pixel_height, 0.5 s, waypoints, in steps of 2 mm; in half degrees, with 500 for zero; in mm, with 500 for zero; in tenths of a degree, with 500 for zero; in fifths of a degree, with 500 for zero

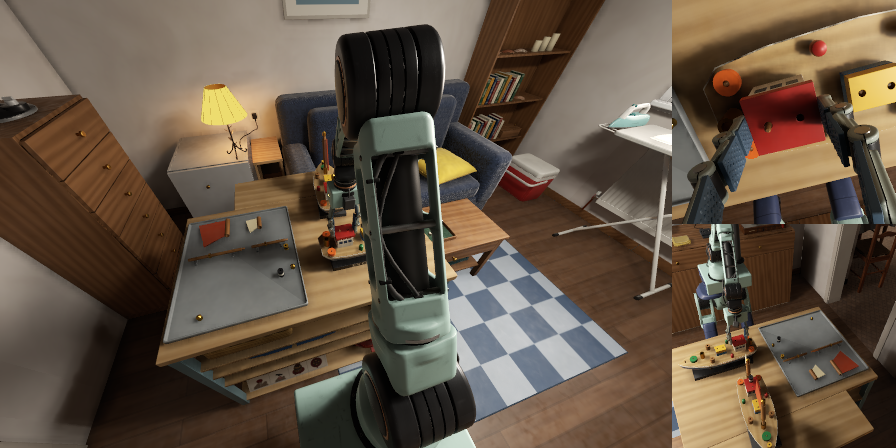R 26 562 541, 0 100 1, 97 0 26, 65. Base. Head -16 45. Camera 1533, 0 71 71, 100 0 0

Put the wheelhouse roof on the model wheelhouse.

R343228483500500500515 B500500500
